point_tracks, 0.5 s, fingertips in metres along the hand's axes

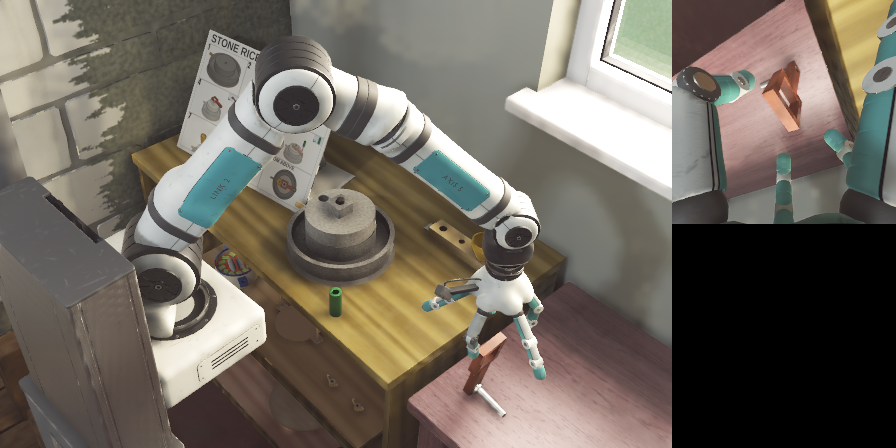R 267 183 1414, 1 75 66, 66 -50 56, 95, tips 0 -56 147, 112 -37 130, 33 45 147, -33 45 147, -112 -36 130. Base. Camera 1199, 0 -76 -66
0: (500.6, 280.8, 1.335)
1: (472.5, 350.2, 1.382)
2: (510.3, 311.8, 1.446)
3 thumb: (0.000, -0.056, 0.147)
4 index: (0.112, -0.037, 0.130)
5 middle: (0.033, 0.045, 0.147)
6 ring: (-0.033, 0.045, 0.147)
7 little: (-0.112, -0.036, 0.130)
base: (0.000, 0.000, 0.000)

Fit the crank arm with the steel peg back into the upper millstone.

0: (493.1, 291.4, 1.363)
1: (473.3, 359.2, 1.409)
2: (495.1, 321.0, 1.475)
3 thumb: (0.000, -0.045, 0.146)
4 index: (0.111, -0.036, 0.130)
5 middle: (0.027, 0.038, 0.146)
6 ring: (-0.027, 0.037, 0.146)
7 little: (-0.110, -0.036, 0.132)
